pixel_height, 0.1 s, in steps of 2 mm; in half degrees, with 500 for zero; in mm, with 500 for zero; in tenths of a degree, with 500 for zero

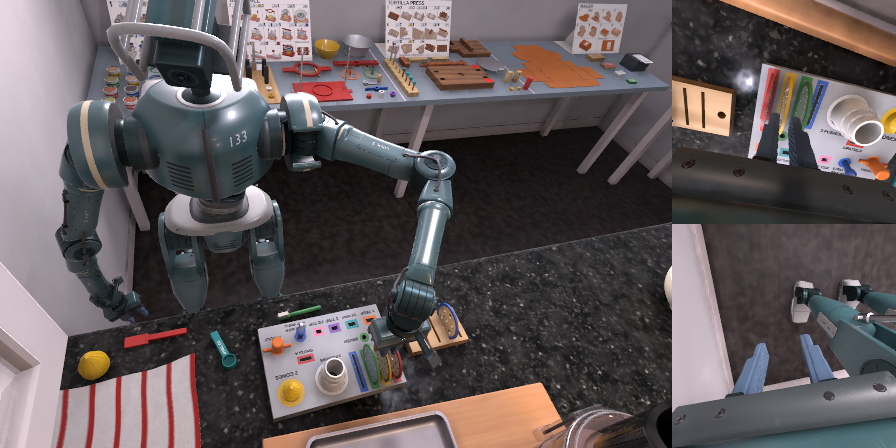R -559 1335 673, 23 96 15, 85 -28 46, 40. L 205 784 350, 0 100 1, -96 0 -29, 13. Base. Camera 1814, 9 74 66, 99 -12 0

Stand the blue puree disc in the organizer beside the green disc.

L389346520500500500500
